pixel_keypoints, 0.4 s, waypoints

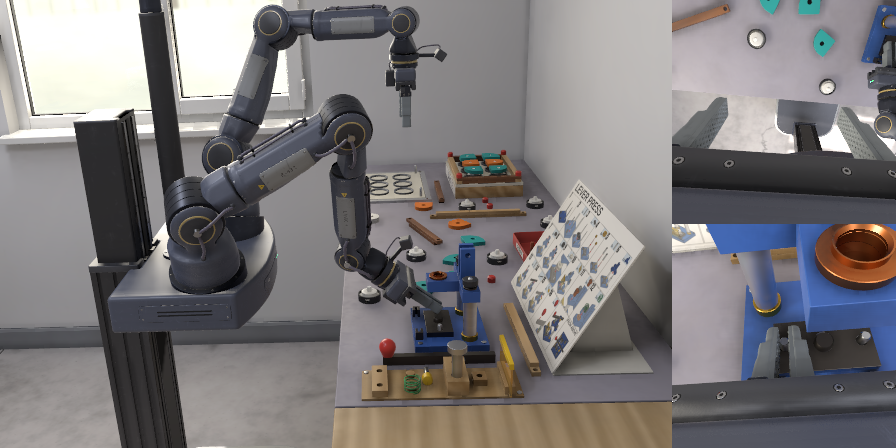R 220 180 1586, 82 54 16, -4 34 -94, 8. L 168 -260 1746, 5 94 34, -3 34 -94, 110. Base. Camera 772, -5 -94 -34

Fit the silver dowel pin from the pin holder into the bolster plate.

R554577500597613504598626495 L567264500 B500500500
